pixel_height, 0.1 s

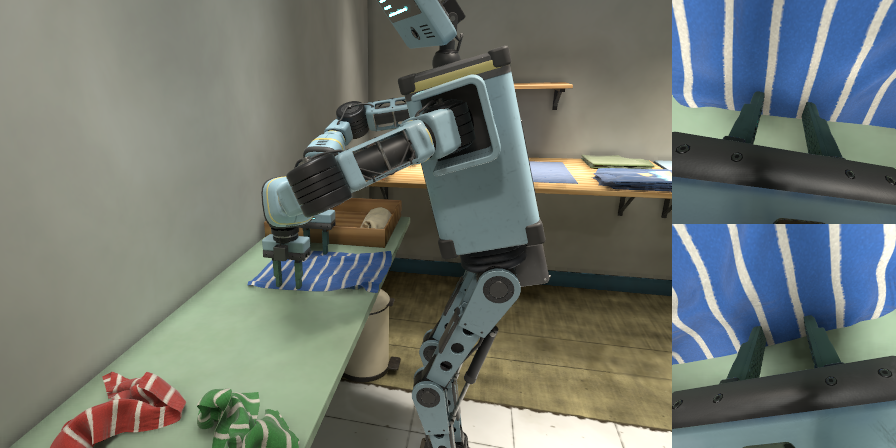R -75 534 1341, 0 100 0, -96 0 29, 44. L -138 534 1116, 0 100 -1, 96 -1 -29, 44. Base. Camera 548, -1 32 95, 100 3 0

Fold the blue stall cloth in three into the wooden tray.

R316249011500500500500 L288282011500500500500 B500500500
